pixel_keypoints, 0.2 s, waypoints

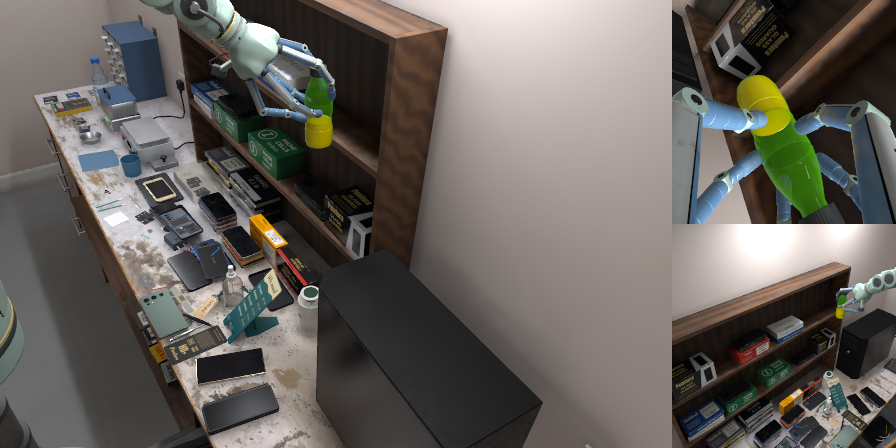R -38 -227 1000, 64 41 65, 67 -71 -22, 57, tips 0 -35 190, 25 -8 191, 20 28 190, -20 28 191, -25 -8 191. Camera 1059, 4 -79 -61

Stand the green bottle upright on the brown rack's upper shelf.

R438261504472336502494299505t500508498i482509493m486486495r514482493l520511492
